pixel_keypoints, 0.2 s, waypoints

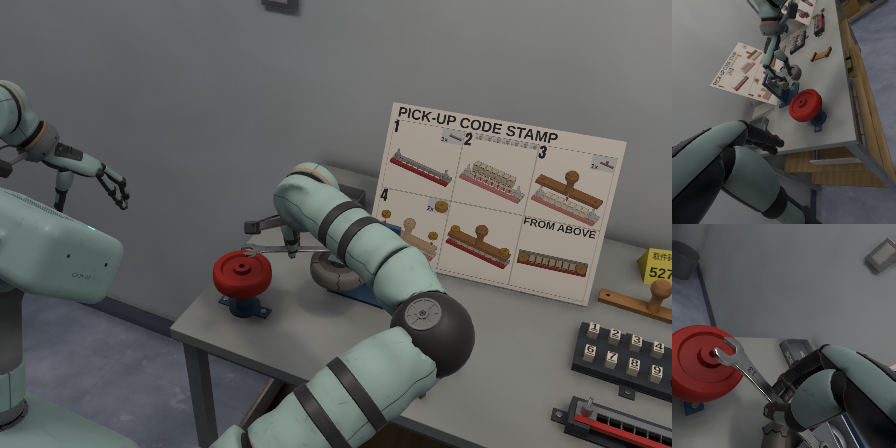R -73 38 1091, -4 78 63, -13 -63 77, 9, tips 13 29 104, 18 51 105, 4 50 106. L -391 -27 1060, -3 80 60, -96 14 -24, 81, tips 13 10 103, 18 -89 104, 3 -90 105. Base. Camera 1682, 3 -80 -60

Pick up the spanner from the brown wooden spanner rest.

R455447504457540507455529501t501509497i500495498m500497499 L241375499223479499288467500t500500500i500500500 B500500500
